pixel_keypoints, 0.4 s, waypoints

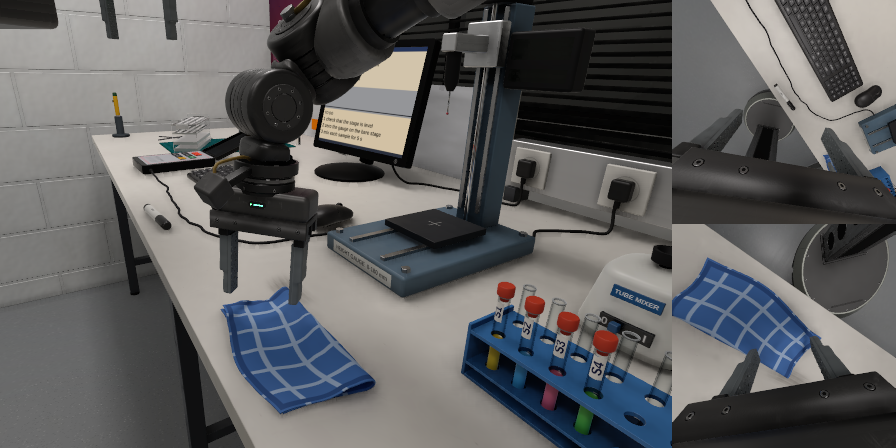R -87 74 492, -8 95 30, -97 -14 17, 70. L -353 -348 751, -2 94 35, 98 10 -19, 110. Camera 295, 2 -94 -35

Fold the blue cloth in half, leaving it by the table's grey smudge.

R468381410497549448417533413 L296118500
